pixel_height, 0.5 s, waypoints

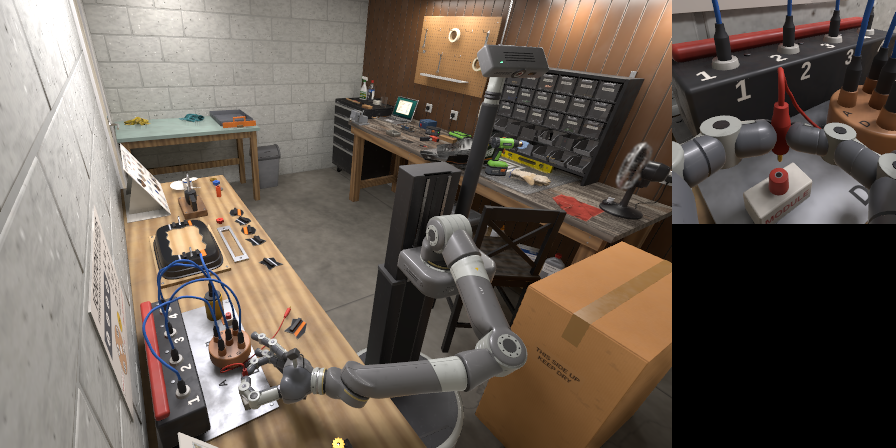R -186 768 569, -98 12 14, 14 4 99, 6, tips 0 -18 157, 30 101 173, 0 11 160, -30 101 173. Base. Camera 867, 3 49 87, 100 -5 0

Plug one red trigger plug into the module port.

R244378086501499500494t500509495i500495502m500486492r500495503 B500500500
